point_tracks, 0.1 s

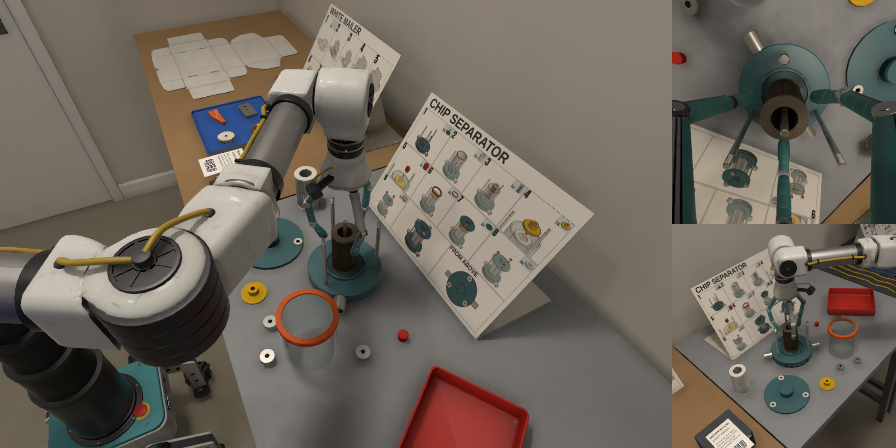R 18 23 794, 1 70 72, -37 -66 65, 69, tips 0 -41 200, 36 20 199, -35 20 199. Base. Camera 705, -1 -70 -72
0: (344.7, 187.6, 0.708)
1: (353.6, 250.9, 0.765)
2: (335.8, 219.5, 0.823)
3: (0.000, -0.041, 0.200)
4: (0.036, 0.020, 0.199)
5: (-0.035, 0.020, 0.199)
base: (0.000, 0.000, 0.000)

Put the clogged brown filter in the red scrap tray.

0: (344.6, 187.1, 0.707)
1: (353.8, 250.9, 0.764)
2: (335.5, 218.7, 0.823)
3: (0.000, -0.042, 0.200)
4: (0.036, 0.021, 0.199)
5: (-0.037, 0.021, 0.200)
